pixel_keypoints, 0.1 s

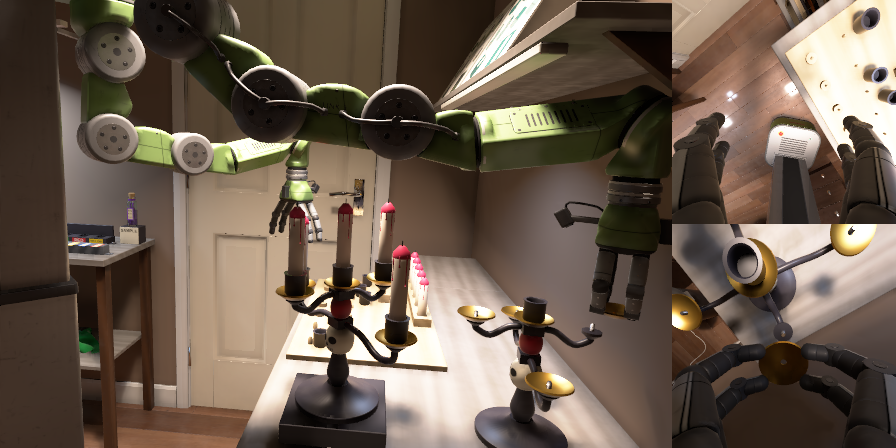R 378 121 628, -4 98 17, 57 -12 81, 34, tips 19 -25 130, 18 24 130, -18 24 129, -18 -25 130. L -115 26 1301, -4 98 17, 77 14 -62, 126, tips 18 74 147, 18 -74 147, -18 -74 147, -18 74 147. Base. Camera 1217, 4 -98 -17

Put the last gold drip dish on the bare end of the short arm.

R790502500775638510777626490t500501500i500497499m500498500r500503498 L460449500478518500441506500 B500500500
